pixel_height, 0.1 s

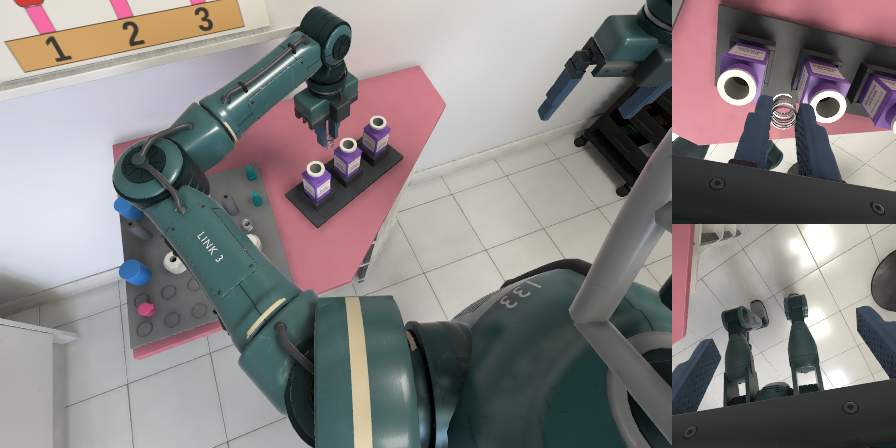R 362 347 352, 0 100 0, 100 0 4, 110. L -12 521 449, 1 100 -1, 74 0 68, 20. Base. Camera 705, 1 90 44, 100 -1 0

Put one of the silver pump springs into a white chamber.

R588108357 L347122185501500501495 B500500500
